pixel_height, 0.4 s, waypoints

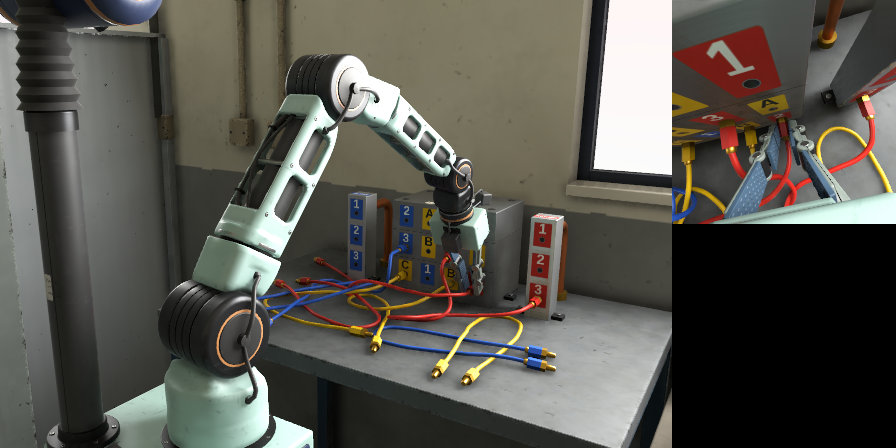R 279 416 1254, 27 88 39, 82 0 -57, 17. Base. Camera 474, 0 23 97, 100 0 0

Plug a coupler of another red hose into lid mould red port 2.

R470282057505500496483 B501500500
